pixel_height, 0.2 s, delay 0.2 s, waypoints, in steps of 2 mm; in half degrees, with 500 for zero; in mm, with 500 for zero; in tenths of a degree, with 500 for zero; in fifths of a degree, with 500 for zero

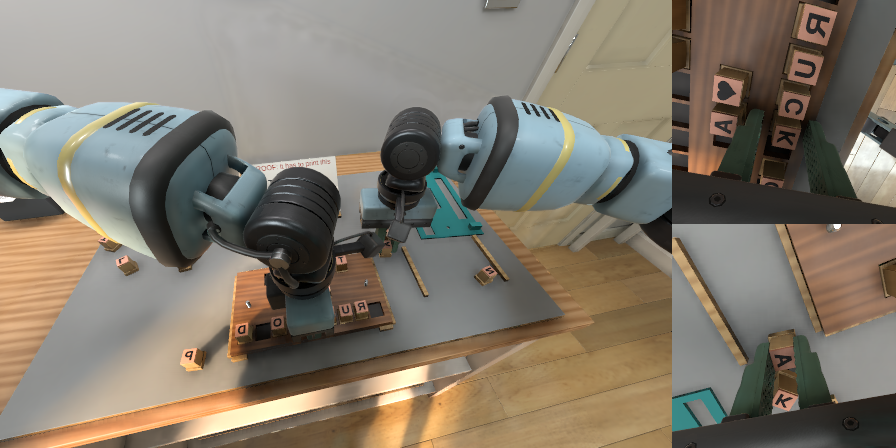R 96 366 286, 0 100 0, -100 0 -3, 17. L -36 361 147, -1 100 0, 20 0 -98, 34. Base. Head 0 47. Camera 1223, 0 73 68, 100 0 0

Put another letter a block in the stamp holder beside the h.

R385244429500502501483 L310314435500501500500 B500500500 E500500
